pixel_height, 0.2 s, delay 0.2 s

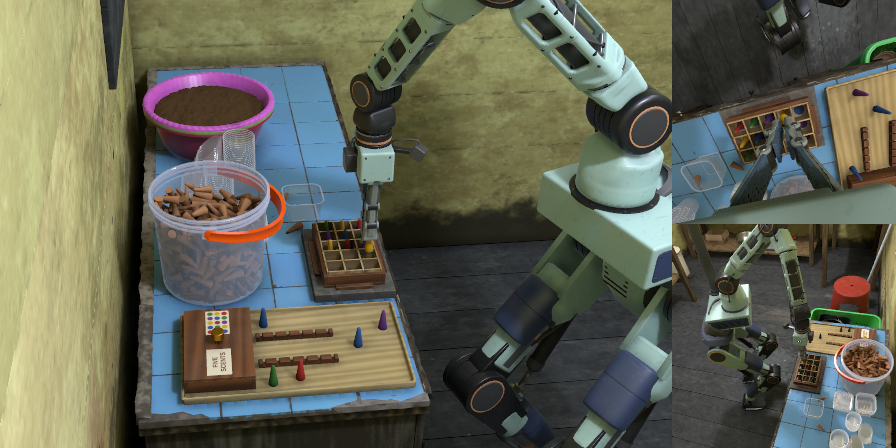R 89 1003 1538, 1 100 0, 14 0 -99, 6. Base. Camera 1109, 2 54 84, 100 -3 0

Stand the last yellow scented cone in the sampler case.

R368228104500500500498 B500500500
